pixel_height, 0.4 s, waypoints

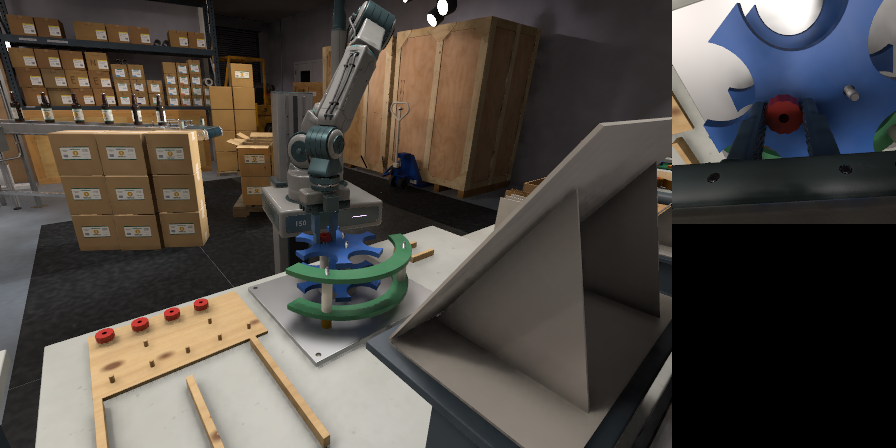R -21 322 752, 1 100 0, 90 0 44, 31. Base. Camera 470, 1 36 93, 100 -2 0

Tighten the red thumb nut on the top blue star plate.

R323235148500496500514 B500500500
